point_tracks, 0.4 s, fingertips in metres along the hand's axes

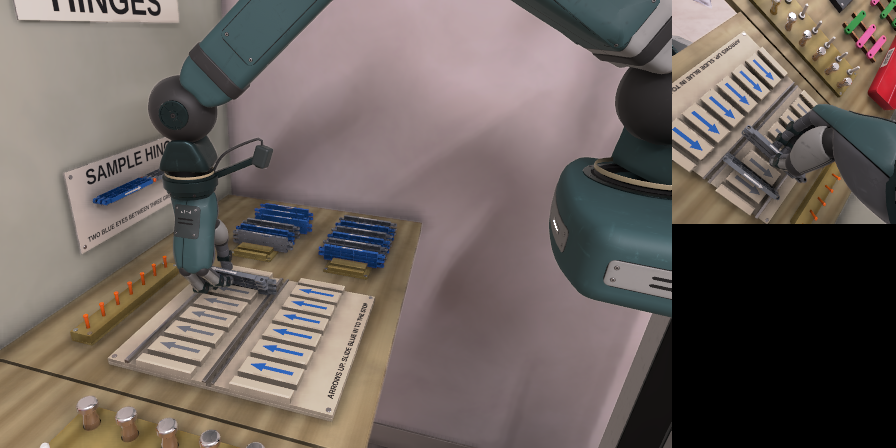R -162 69 642, 13 49 86, -23 86 -46, 4, tips 15 37 125, 24 56 126, 6 55 126. Base. Camera 414, 4 -91 -41
0: (187.9, 230.7, 0.538)
1: (224.9, 263.3, 0.647)
2: (219.3, 278.3, 0.636)
3 thumb: (0.015, 0.037, 0.125)
4 index: (0.024, 0.056, 0.126)
5 middle: (0.006, 0.055, 0.126)
base: (0.000, 0.000, 0.000)

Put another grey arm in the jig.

0: (178.3, 246.0, 0.538)
1: (216.2, 277.3, 0.645)
2: (211.1, 290.3, 0.636)
3 thumb: (0.016, 0.044, 0.123)
4 index: (0.024, 0.053, 0.125)
5 middle: (0.006, 0.051, 0.124)
